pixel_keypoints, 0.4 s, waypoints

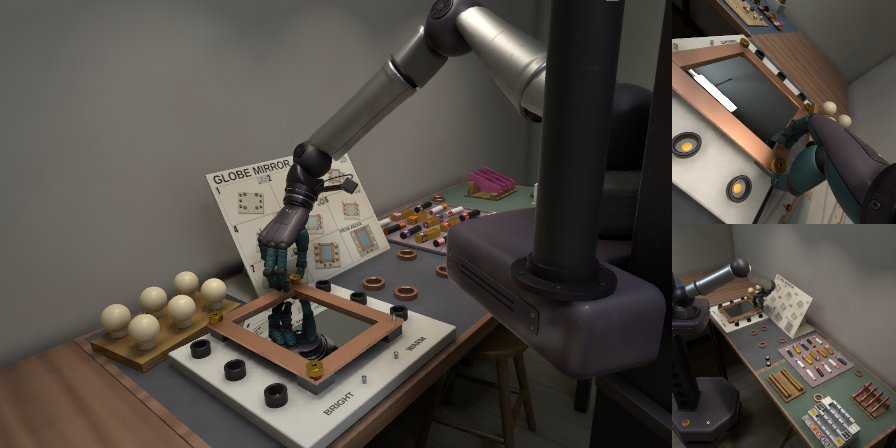R -84 104 904, 5 95 31, -54 28 -79, 44, tips 10 16 124, 24 74 125, 7 75 126, -10 40 66, -21 39 60. Base. Camera 436, -6 -95 -31

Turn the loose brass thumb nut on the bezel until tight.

R441497471456581471437599474t507502500i499501500m500500500r500500500l500500500 B500501500
